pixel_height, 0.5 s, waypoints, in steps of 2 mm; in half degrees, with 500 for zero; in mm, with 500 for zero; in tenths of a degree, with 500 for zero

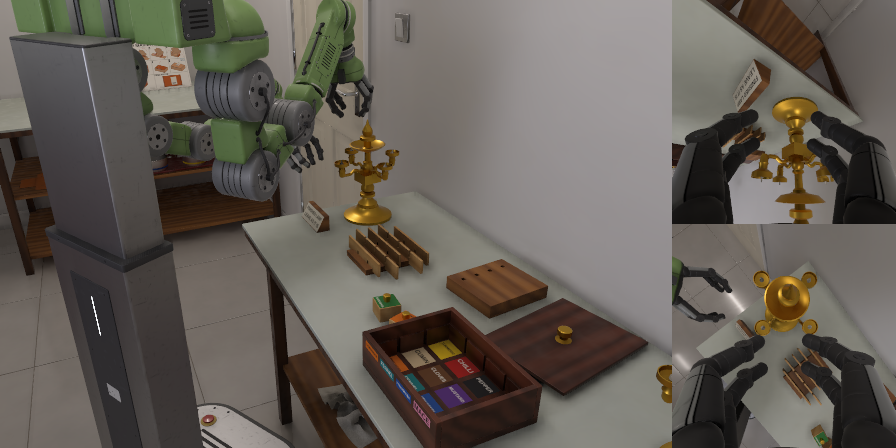R 34 360 1510, 15 94 31, 97 -8 -24, 41, tips 19 -29 147, 18 28 147, -18 28 147, -18 -28 147. L -94 558 1667, 49 83 -27, 50 -1 87, 58, tips 18 37 147, 18 -37 147, -18 -37 147, -18 37 147. Base. Camera 1495, -1 42 91, 100 2 0

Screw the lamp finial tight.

done
